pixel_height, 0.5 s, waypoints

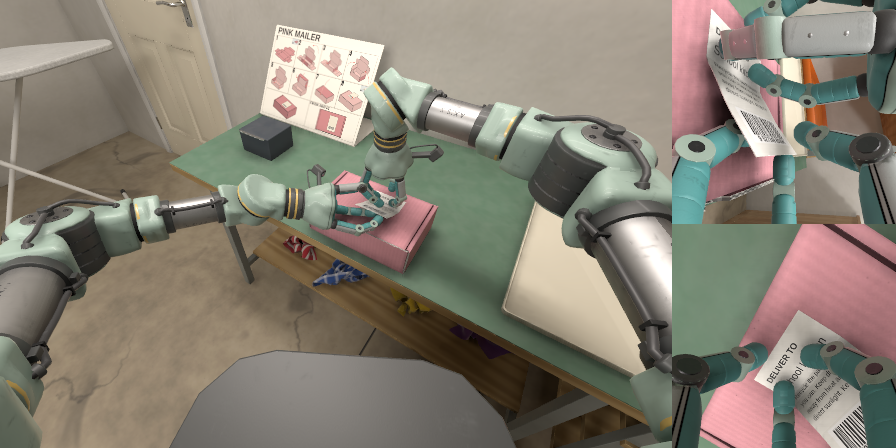R 117 442 519, 11 98 17, -54 20 -82, 29, tips 0 -23 146, 19 12 146, -20 11 146. L 79 424 443, 97 23 12, 19 -94 29, 22, tips 0 18 147, 18 -14 147, -15 -9 147. Base. Head 4 46. Camera 534, 0 72 69, 100 0 0

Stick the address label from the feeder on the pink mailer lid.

R386195085500500500506t500500500i504501502m497505502 L362224107500500499496t500500500i498504499m500500500 B500500500 E500500
